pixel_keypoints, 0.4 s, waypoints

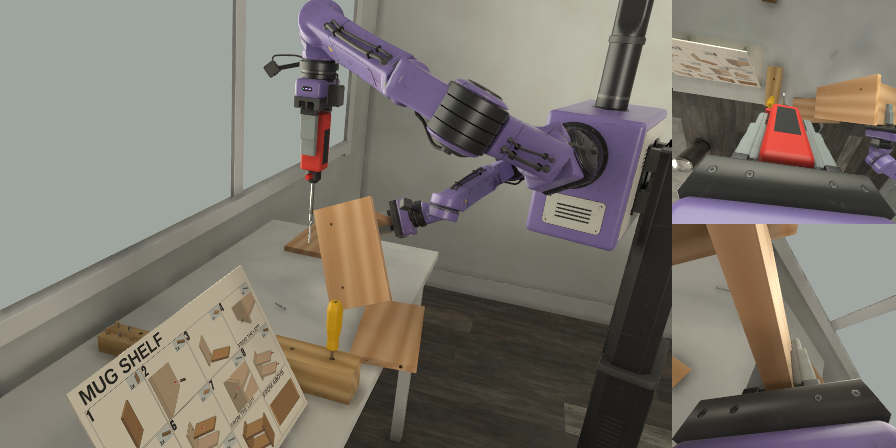R 86 8 1471, -91 24 35, -18 -97 19, 22. L -40 -145 1028, -7 94 34, 36 -29 89, 46. Base. Camera 1458, 7 -94 -34

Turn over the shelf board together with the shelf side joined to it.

R579508502534521496534511498 L483283499484377495472385503 B500500500
